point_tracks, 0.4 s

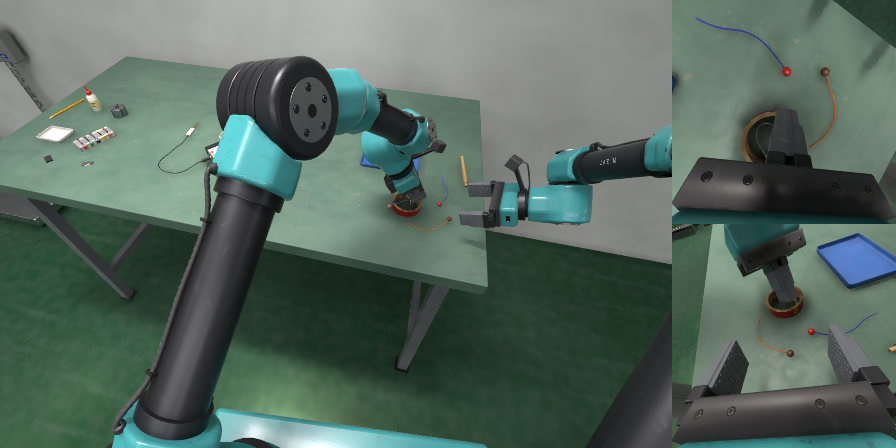R 315 -49 783, -83 -5 55, 43 -69 58, 90. L 207 -73 844, 55 55 63, 8 72 -69, 0. Camera 1497, 0 -64 -77
0: (527.3, 203.5, 0.718)
1: (463.9, 218.4, 0.752)
2: (473.0, 187.6, 0.815)
10: (396.2, 162.9, 0.768)
11: (417.5, 196.7, 0.838)
12: (415.6, 191.5, 0.851)

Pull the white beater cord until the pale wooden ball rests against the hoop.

0: (527.1, 203.4, 0.718)
1: (463.8, 218.3, 0.752)
2: (472.9, 187.6, 0.816)
10: (396.4, 162.9, 0.769)
11: (417.7, 196.8, 0.838)
12: (415.7, 191.6, 0.852)
